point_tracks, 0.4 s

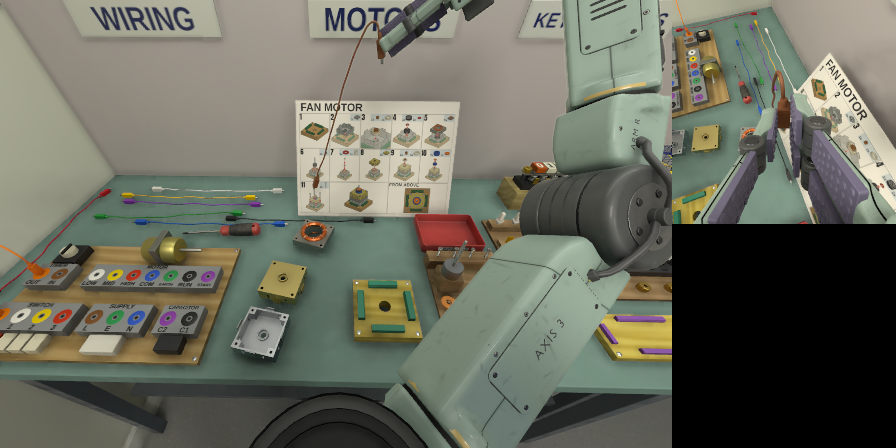R 92 -302 433, -72 27 64, 36 -64 68, 10. Base. Camera 503, 0 -73 -69
0: (468.1, -26.0, 0.356)
1: (389.3, 39.3, 0.423)
2: (393.3, 36.2, 0.443)
base: (0.000, 0.000, 0.000)

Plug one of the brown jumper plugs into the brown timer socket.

0: (468.8, -26.4, 0.355)
1: (390.5, 38.6, 0.425)
2: (393.2, 36.5, 0.439)
base: (0.000, 0.080, 0.000)
